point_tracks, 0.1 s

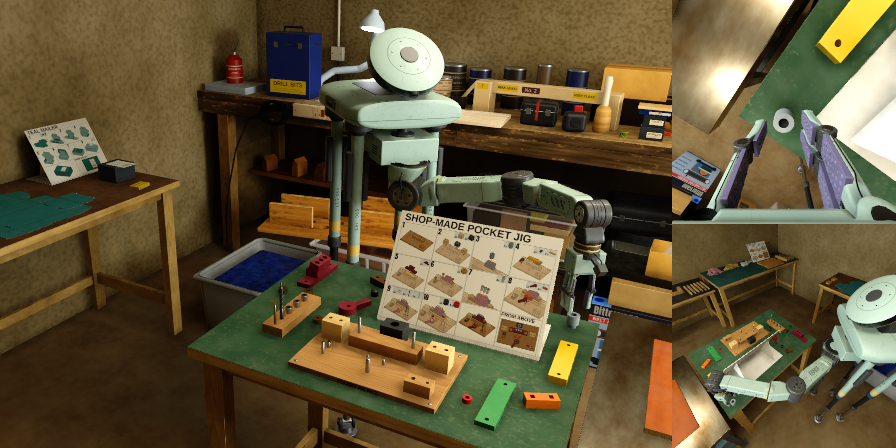R 626 203 1646, -2 93 36, -98 5 -17, 43. Base. Camera 1691, 2 -93 -36
0: (583.6, 259.0, 1.602)
1: (587.4, 300.3, 1.651)
2: (565.0, 301.9, 1.641)
base: (0.000, 0.000, 0.000)

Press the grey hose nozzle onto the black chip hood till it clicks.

0: (583.3, 258.9, 1.601)
1: (587.2, 300.2, 1.650)
2: (564.7, 301.9, 1.640)
